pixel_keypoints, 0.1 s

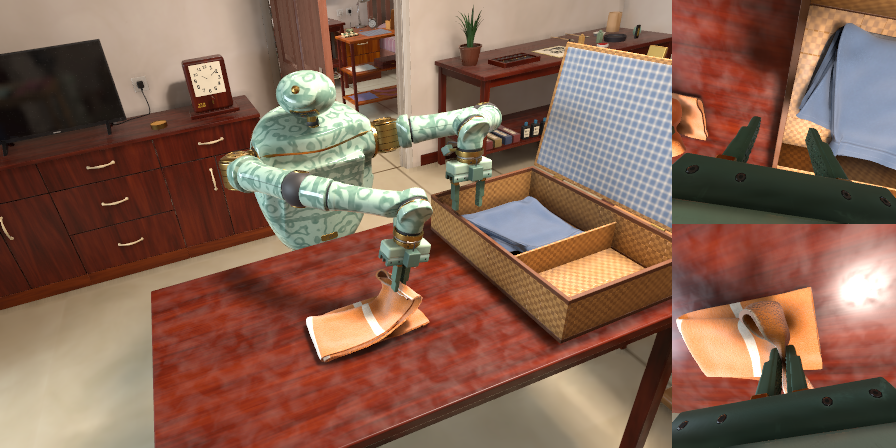R 153 150 1147, -10 90 42, 93 -7 36, 8. L 356 -56 1276, 6 92 40, 96 -17 24, 60. Base. Camera 1596, -10 -85 -51

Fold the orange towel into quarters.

R571528505558594504566593502 L631404500 B500500500
